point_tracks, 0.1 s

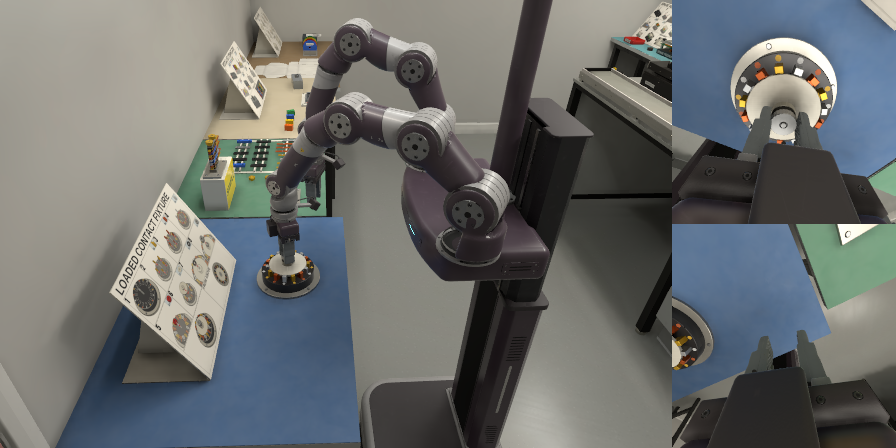R -68 -84 1470, 1 83 56, 27 -54 80, 33. L -132 82 1295, -1 83 56, -37 -53 77, 32. Base. Camera 877, 0 -83 -56
0: (311.6, 160.4, 1.403)
1: (310.2, 200.0, 1.449)
2: (315.6, 191.6, 1.491)
10: (283.6, 216.4, 1.227)
11: (283.2, 248.0, 1.315)
12: (288.8, 259.1, 1.275)
base: (0.000, 0.000, 0.000)

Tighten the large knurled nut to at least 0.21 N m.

0: (311.6, 160.4, 1.403)
1: (310.2, 200.1, 1.449)
2: (315.6, 191.5, 1.491)
10: (283.8, 216.2, 1.227)
11: (284.4, 251.3, 1.302)
12: (287.8, 255.3, 1.288)
